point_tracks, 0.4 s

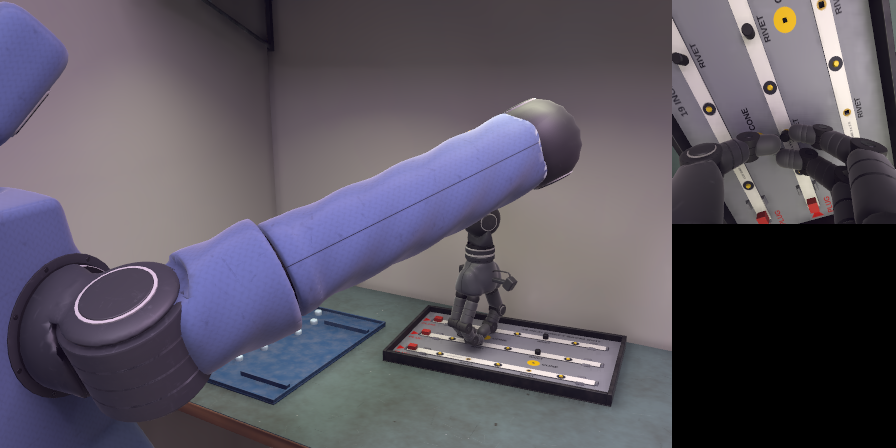R 301 243 1429, 3 97 26, -77 18 -61, 1, tips 0 -15 159, 15 15 161, -15 2 156. Base. Camera 635, -3 -97 -26
0: (478.2, 284.0, 1.399)
1: (479.9, 335.9, 1.436)
2: (473.6, 338.7, 1.423)
3: (0.000, -0.015, 0.159)
4: (0.015, 0.015, 0.161)
5: (-0.015, 0.002, 0.156)
base: (0.000, 0.000, 0.000)

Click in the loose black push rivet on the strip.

0: (478.1, 284.0, 1.399)
1: (482.2, 334.9, 1.441)
2: (471.2, 339.7, 1.419)
3: (0.000, -0.020, 0.159)
4: (0.015, 0.019, 0.160)
5: (-0.015, 0.017, 0.159)
